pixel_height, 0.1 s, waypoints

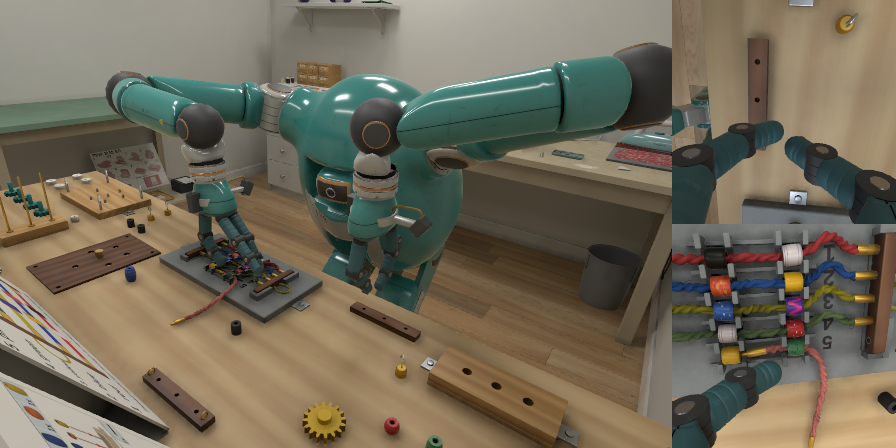R -186 380 657, 11 99 -8, 79 -14 -60, 86, tips 0 -10 144, 12 82 143, -12 104 128. L 66 340 540, 4 100 6, -61 7 -79, 48, tips 0 9 145, 12 -9 146, -12 -103 128. Base. Camera 434, 2 42 91, 100 -4 0

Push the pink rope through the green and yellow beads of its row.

R227268033500498500499t500501499i500500500m500500500 L369280093500500500501t500500500i500500500m500500500 B500500500
